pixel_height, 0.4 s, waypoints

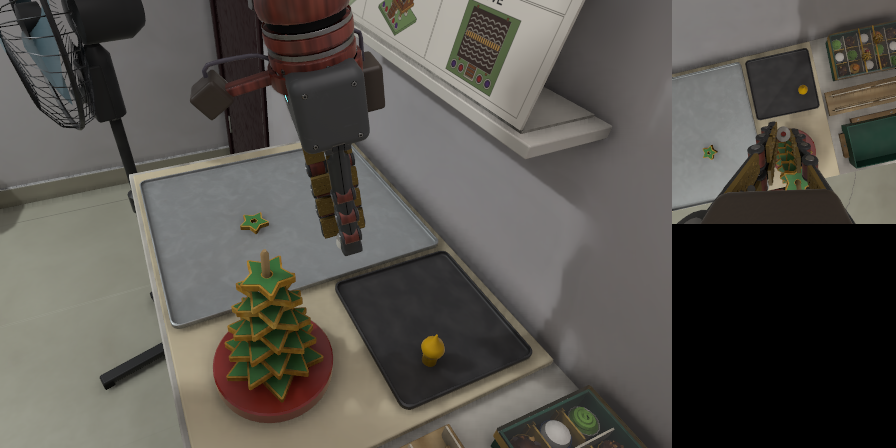R 21 294 335, 19 98 5, 25 1 -97, 20. Camera 497, 3 65 76, 100 -4 0

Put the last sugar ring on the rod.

R286212243499502501497
